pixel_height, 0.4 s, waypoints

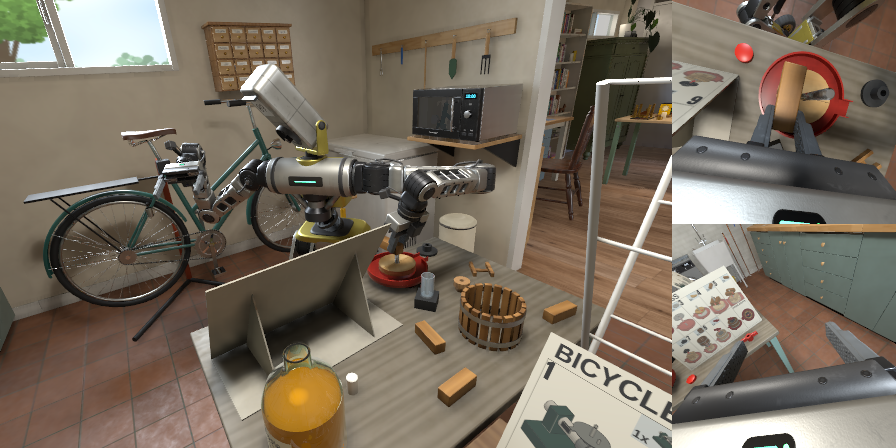R -498 276 978, 5 41 -91, -100 3 -4, 110. L 141 433 850, -22 92 32, 82 -1 57, 27. Base. Camera 570, -2 39 92, 100 6 0

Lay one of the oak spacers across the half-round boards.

R176191295 L392249114501503501483 B500500500
